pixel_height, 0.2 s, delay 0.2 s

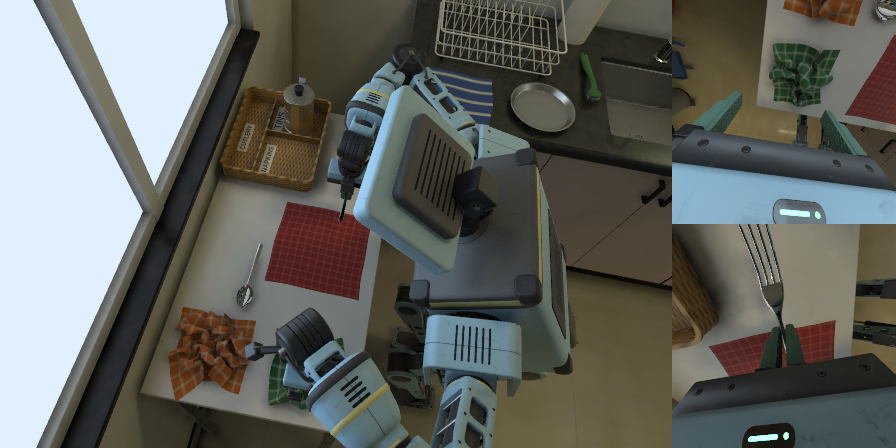R 113 1121 739, 0 100 1, 98 0 -20, 7. L 7 957 224, 0 100 0, 19 0 98, 110. Base. Camera 1183, 6 87 50, 100 -7 0

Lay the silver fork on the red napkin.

R331210064500500500498 L302368227 B500500500
